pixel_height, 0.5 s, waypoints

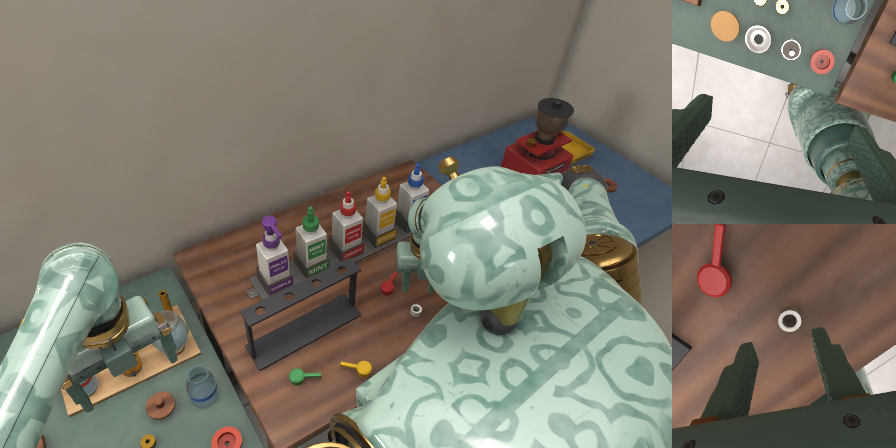R 195 903 713, 0 100 0, 100 0 0, 45. L -273 664 361, 1 100 0, 79 0 61, 110. Base. Camera 993, 1 71 71, 100 -2 0

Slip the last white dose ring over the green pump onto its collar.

R420293073500500500500 L128375329500499501500 B500500500
